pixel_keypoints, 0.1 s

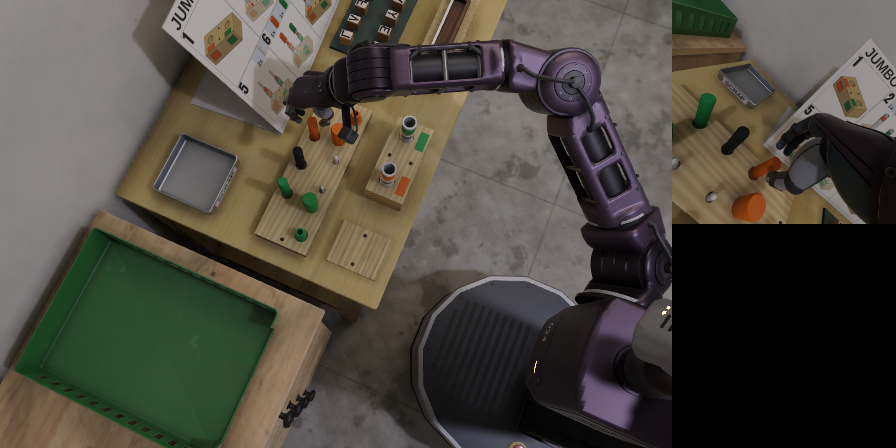R -42 -179 890, 3 24 97, -94 -31 11, 28, tips 13 19 104, 20 60 105, 5 60 105, -8 34 56, -18 32 50. Base. Camera 920, -3 -24 -97

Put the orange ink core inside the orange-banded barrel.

R468295513487351512463340511t500500500i500499500m500500500r500501499l500500501 B500500500
